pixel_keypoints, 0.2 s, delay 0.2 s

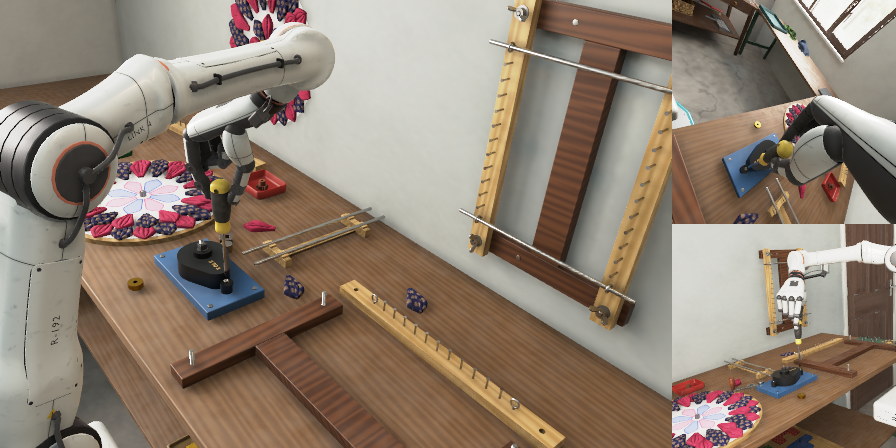R -201 -57 1046, -6 82 57, -94 -23 23, 12, tips 22 42 176, 22 89 178, 9 64 89, -14 61 79, -31 59 73. Base. Camera 1524, 5 -86 -50

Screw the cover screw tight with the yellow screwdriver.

R381362505390457505379453502t504537486i506465486m500499501r499500500l501500501
